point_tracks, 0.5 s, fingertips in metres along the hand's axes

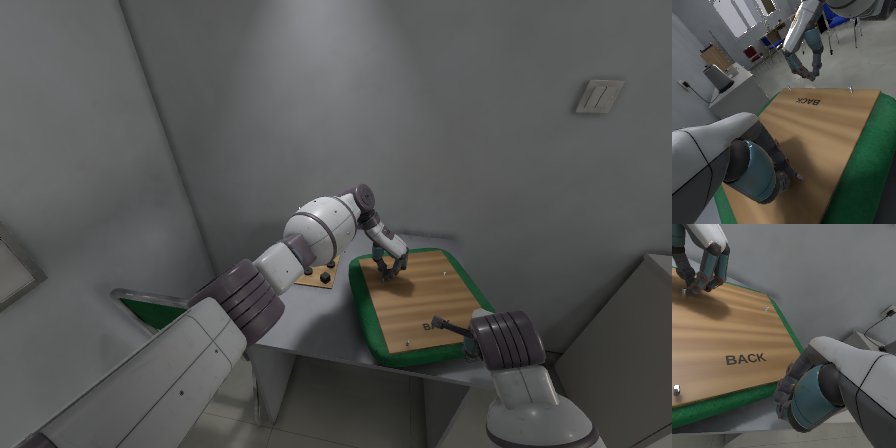R 315 301 659, 0 81 58, 58 -47 66, 0, tips 19 49 151, 31 64 154, 5 65 154. L 156 151 867, 0 82 58, -93 -20 29, 0, tips 19 -55 150, 30 -64 154, 6 -63 152. Base. Head 0 35. Camera 1461, 0 -81 -58
0: (485.4, 320.1, 0.589)
1: (468.2, 354.9, 0.652)
2: (470.5, 348.3, 0.666)
3 thumb: (0.019, 0.049, 0.151)
4 index: (0.031, 0.064, 0.154)
5 middle: (0.005, 0.065, 0.154)
10: (389.9, 241.9, 0.797)
11: (382.4, 271.3, 0.870)
12: (388.8, 272.9, 0.864)
13 thumb: (0.019, -0.055, 0.150)
14 index: (0.030, -0.064, 0.154)
15 middle: (0.006, -0.063, 0.152)
base: (0.000, 0.000, 0.000)
head: (0.001, 0.619)

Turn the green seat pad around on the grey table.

0: (494.7, 304.1, 0.588)
1: (477.7, 341.1, 0.649)
2: (477.8, 333.9, 0.664)
3 thumb: (0.022, 0.072, 0.142)
4 index: (0.031, 0.050, 0.148)
5 middle: (0.005, 0.057, 0.150)
10: (375.3, 231.8, 0.769)
11: (367.8, 262.2, 0.844)
12: (377.5, 263.8, 0.838)
13 thumb: (0.020, -0.038, 0.152)
14 index: (0.032, -0.079, 0.157)
15 middle: (0.004, -0.077, 0.154)
